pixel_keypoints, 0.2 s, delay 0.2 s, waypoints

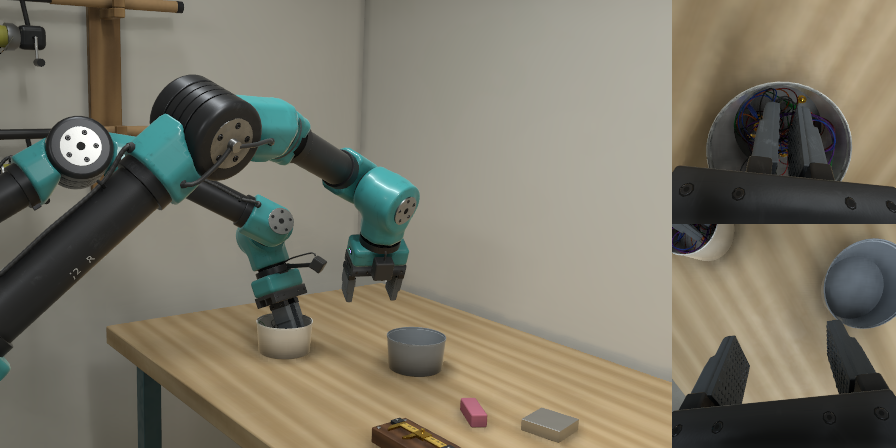R 59 115 1404, -14 82 56, 97 -1 26, 70. L -87 196 1552, 32 94 -8, -59 13 -80, 12. Camera 521, 3 -98 -17

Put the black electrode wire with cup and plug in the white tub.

R544513500 L435559500
